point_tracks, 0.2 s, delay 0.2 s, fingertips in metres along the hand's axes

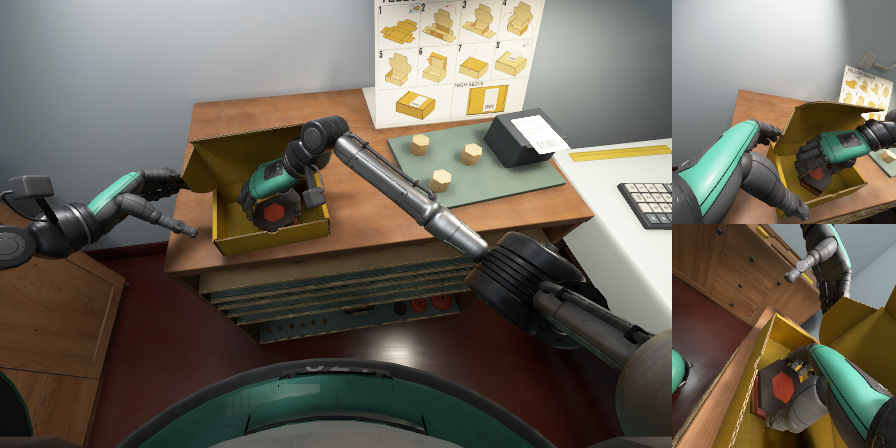R -125 -22 596, -3 51 86, -100 2 -5, 77, tips 13 5 125, 22 96 126, 5 97 126, -12 92 119, -27 93 108. L -248 -36 492, 79 15 60, 24 82 -51, 96, tips 15 12 123, 20 -109 123, 4 -107 125, -12 -107 121, -28 -104 102. Base. Head 0 54. Camera 1358, 0 -54 -84
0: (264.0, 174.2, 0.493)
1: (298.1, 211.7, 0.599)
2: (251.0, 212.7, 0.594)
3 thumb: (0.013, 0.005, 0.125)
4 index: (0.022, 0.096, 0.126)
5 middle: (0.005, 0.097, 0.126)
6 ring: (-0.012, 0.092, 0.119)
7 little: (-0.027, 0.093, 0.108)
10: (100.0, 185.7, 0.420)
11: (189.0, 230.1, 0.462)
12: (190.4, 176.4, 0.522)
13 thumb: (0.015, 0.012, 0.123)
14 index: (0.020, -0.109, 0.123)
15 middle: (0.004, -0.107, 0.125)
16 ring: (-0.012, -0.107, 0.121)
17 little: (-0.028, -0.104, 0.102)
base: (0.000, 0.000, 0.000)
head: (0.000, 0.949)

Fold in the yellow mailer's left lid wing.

0: (265.4, 177.5, 0.504)
1: (296.5, 215.1, 0.607)
2: (257.3, 216.5, 0.604)
3 thumb: (0.018, 0.052, 0.115)
4 index: (0.021, 0.070, 0.126)
5 middle: (0.005, 0.081, 0.125)
6 ring: (-0.012, 0.090, 0.122)
10: (144.4, 173.8, 0.416)
11: (226.9, 223.0, 0.473)
12: (219.6, 172.1, 0.531)
13 thumb: (0.015, 0.013, 0.123)
14 index: (0.022, -0.103, 0.125)
15 middle: (0.004, -0.106, 0.126)
16 ring: (-0.013, -0.107, 0.122)
17 little: (-0.028, -0.104, 0.103)
base: (0.000, 0.000, -0.001)
